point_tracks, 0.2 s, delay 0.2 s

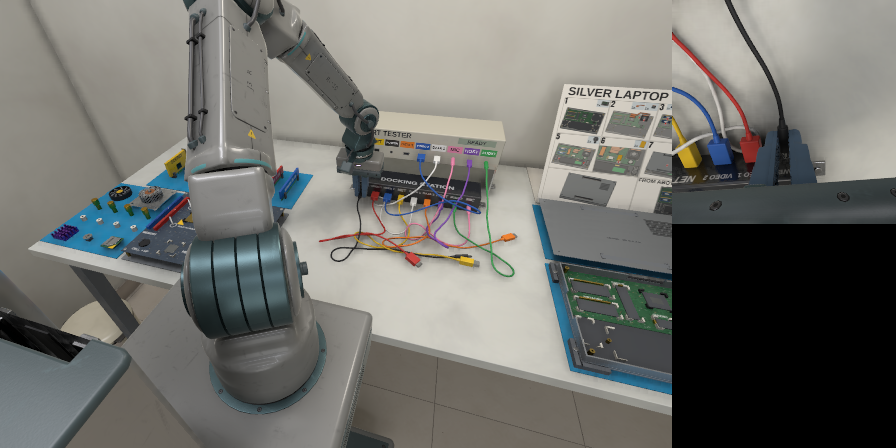R 67 -88 898, 8 68 73, -95 -16 25, 9. Base. Camera 550, -3 -76 -64
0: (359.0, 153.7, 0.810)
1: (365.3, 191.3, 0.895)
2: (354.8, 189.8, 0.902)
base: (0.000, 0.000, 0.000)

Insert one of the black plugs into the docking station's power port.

0: (359.4, 158.2, 0.817)
1: (363.8, 194.6, 0.903)
2: (356.5, 193.5, 0.908)
